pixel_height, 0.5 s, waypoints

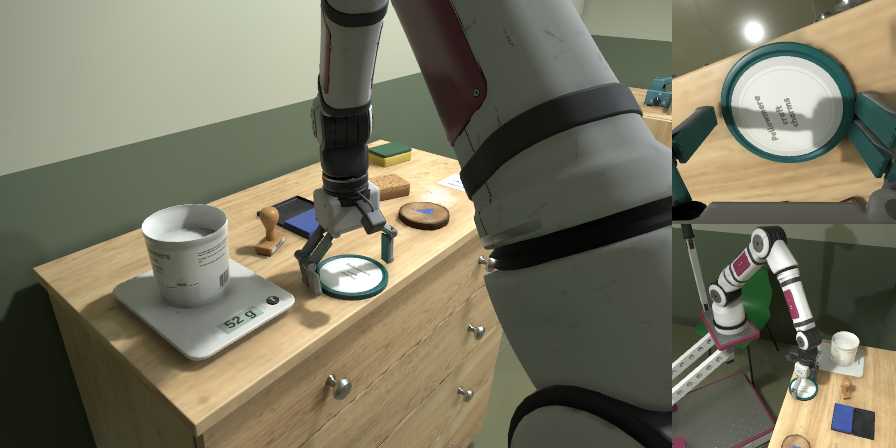R 26 423 648, 7 100 4, -88 8 -47, 120. Camera 430, 0 46 89, 100 -1 0

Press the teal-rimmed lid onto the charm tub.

R350276002496500507500
